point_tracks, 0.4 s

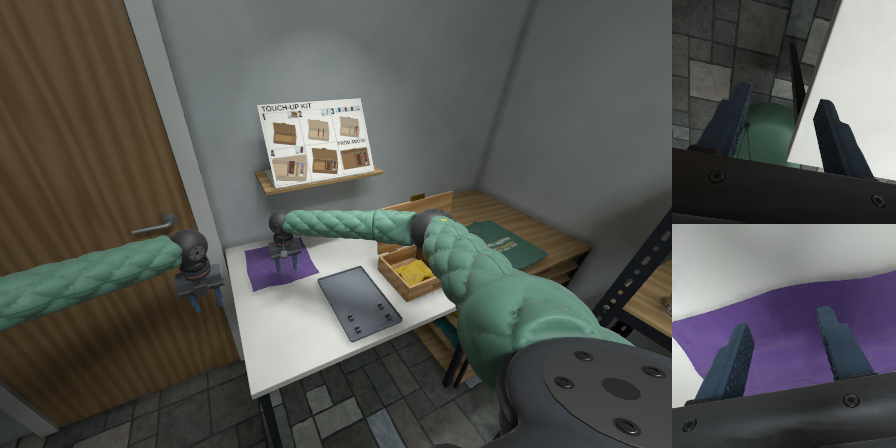R -189 171 1048, -1 85 53, -92 20 -33, 51. L -366 231 783, -1 84 54, 91 -22 36, 50. Base. Head -35 32. Camera 782, 0 -84 -54
0: (283.1, 242.0, 0.984)
1: (295.0, 264.8, 1.059)
2: (276.9, 269.5, 1.036)
10: (196.9, 272.3, 0.718)
11: (221.0, 299.2, 0.796)
12: (194.8, 307.2, 0.770)
base: (0.000, 0.000, 0.000)
head: (-0.611, 0.560)

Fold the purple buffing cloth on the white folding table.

0: (281.0, 245.4, 1.018)
1: (292.7, 267.0, 1.095)
2: (275.2, 271.7, 1.071)
10: (197.0, 272.4, 0.718)
11: (221.1, 299.3, 0.796)
12: (194.9, 307.3, 0.771)
head: (-0.609, 0.560)
